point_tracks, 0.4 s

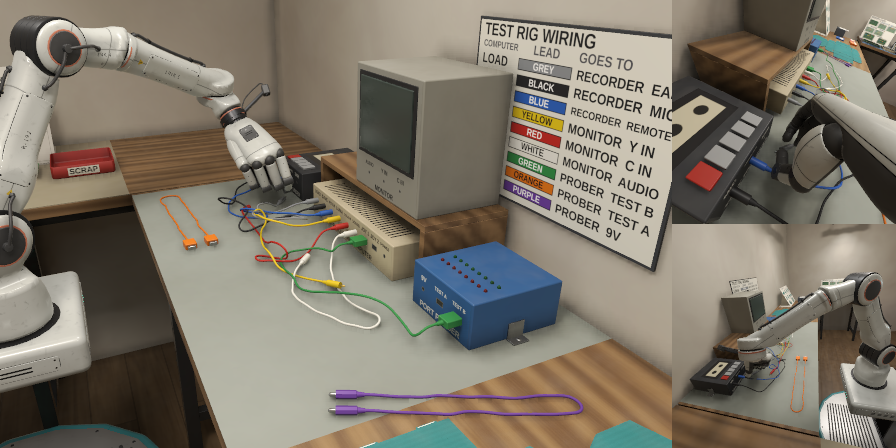R -132 -83 1414, 29 79 54, 49 36 -79, 6, tips 25 47 154, 25 86 156, 9 62 105, -14 57 94, -31 55 84. Base. Camera 519, 0 -92 -40
0: (263.8, 147.0, 1.349)
1: (278.9, 187.5, 1.424)
2: (283.3, 190.9, 1.403)
3: (0.025, 0.047, 0.154)
4: (0.025, 0.086, 0.156)
5: (0.009, 0.062, 0.105)
6: (-0.014, 0.057, 0.094)
7: (-0.031, 0.055, 0.084)
base: (0.000, 0.000, 0.000)

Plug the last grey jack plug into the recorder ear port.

0: (265.1, 152.4, 1.328)
1: (275.4, 192.9, 1.408)
2: (282.8, 195.6, 1.391)
3: (0.023, 0.046, 0.154)
4: (0.025, 0.087, 0.156)
6: (-0.014, 0.057, 0.093)
7: (-0.030, 0.055, 0.084)
